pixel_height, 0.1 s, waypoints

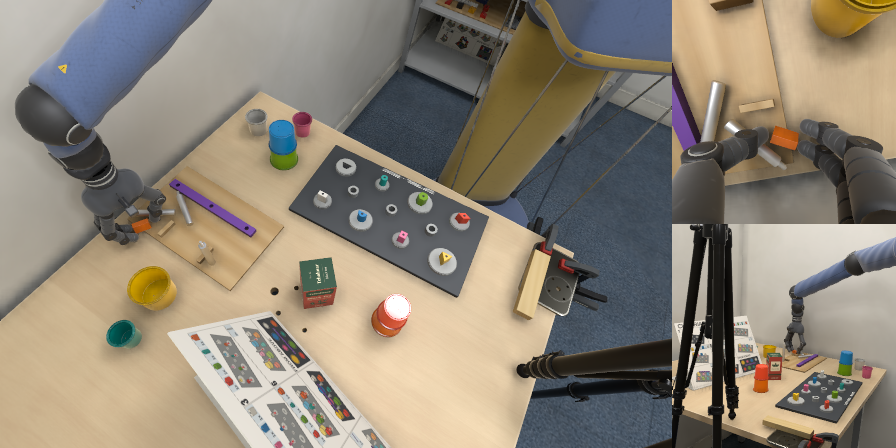R -401 750 408, 1 100 0, -73 0 -68, 39, tips 0 -31 177, 15 30 178, -15 30 178. Base. Camera 783, 6 87 49, 100 -7 0

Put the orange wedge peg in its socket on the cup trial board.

R141224027500502501501t500500500i500500500m500500500 B500500500
